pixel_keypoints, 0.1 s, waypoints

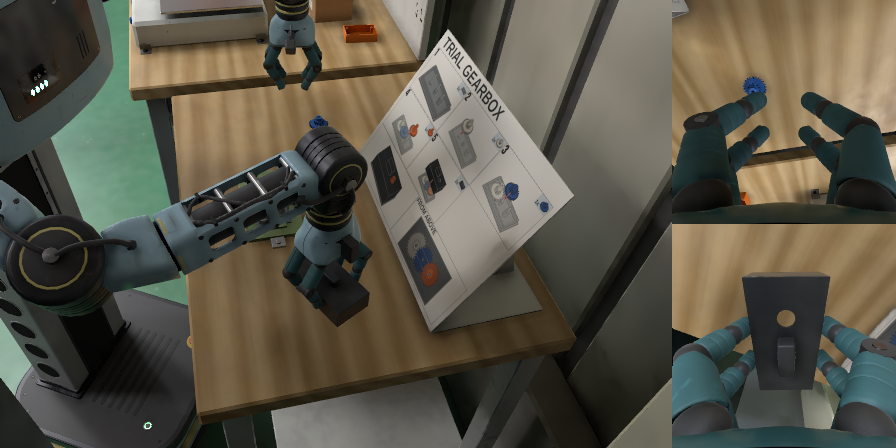R -13 81 844, -3 69 73, 76 -45 46, 52, tips 19 -32 130, 19 36 131, -19 36 131, -19 -32 131. L -83 -286 1149, -4 68 73, -100 -2 -3, 30, tips 19 23 131, 19 -23 131, -19 -22 131, -19 23 131. Base. Camera 1589, 4 -68 -73

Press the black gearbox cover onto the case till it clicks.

R477454534470562529482520533t500533488i500449476m500449476r500548475 L456195501445280500467281500t500500499i500500500m500500500r500499500 B500500500
